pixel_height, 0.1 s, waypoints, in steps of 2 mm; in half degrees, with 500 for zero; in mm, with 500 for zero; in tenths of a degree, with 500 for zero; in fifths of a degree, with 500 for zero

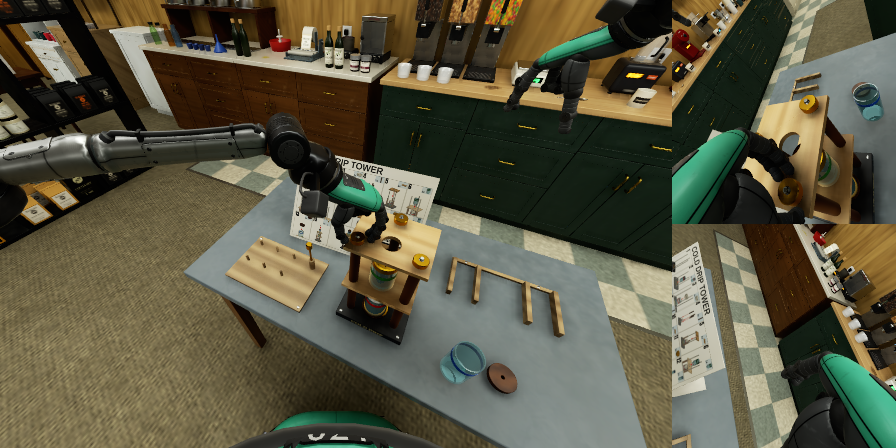R 369 177 454, 12 99 3, -32 1 95, 95, tips 15 -9 124, 24 102 126, 6 102 126, -10 40 66, -21 39 60. L 41 342 301, -1 100 0, -98 0 -21, 34, tips 15 -22 124, 24 -71 126, 7 -72 125, -10 -41 63, -22 -40 57. Base. Head 0 43. Camera 1387, 0 72 70, 100 0 0

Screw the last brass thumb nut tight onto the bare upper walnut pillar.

R536113605500499501499t500501501i500500499m500499500r500501499l500500500 L357235522500500500494t500496501i500507500m500506500r500501503l501501502 B500500500 E499499
